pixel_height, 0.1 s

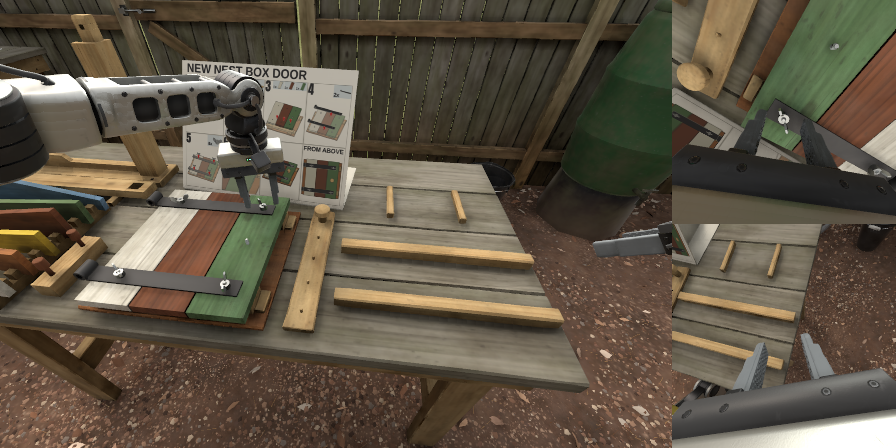R 376 274 265, -20 79 59, 95 1 31, 44. L -154 362 478, 0 100 1, -98 0 -22, 46. Base. Head 12 42. Camera 435, 0 67 74, 100 0 0

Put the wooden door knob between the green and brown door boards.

R621243161 L262191091500481500504 B500500500
